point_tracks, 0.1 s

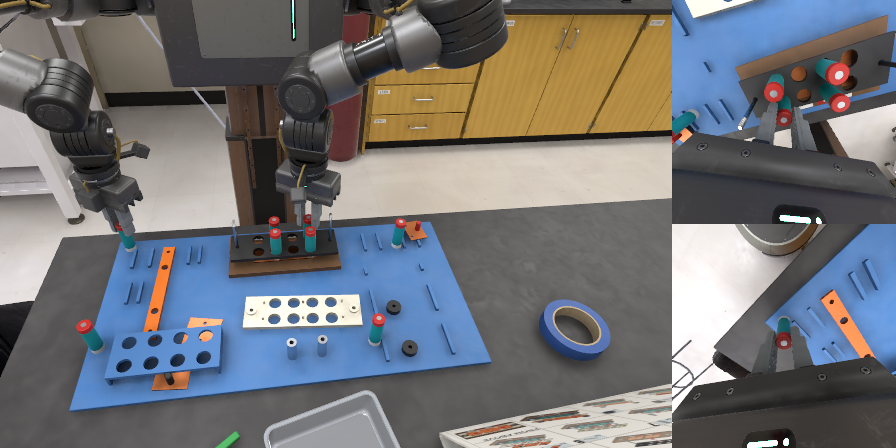R -415 6 828, -4 73 69, 93 28 -24, 20. L -55 -6 844, -5 73 69, -93 -29 24, 20. Base. Camera 662, 5 -72 -69
0: (100.9, 176.5, 0.746)
1: (113.3, 223.0, 0.833)
2: (129.8, 228.8, 0.823)
10: (307.3, 170.8, 0.761)
11: (298.2, 217.0, 0.849)
12: (316.5, 222.7, 0.839)
base: (0.000, 0.000, 0.000)

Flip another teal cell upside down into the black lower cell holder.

0: (101.0, 176.4, 0.746)
1: (117.2, 224.3, 0.831)
2: (125.9, 227.4, 0.825)
10: (307.3, 171.3, 0.762)
11: (294.8, 216.4, 0.851)
12: (320.0, 224.3, 0.838)
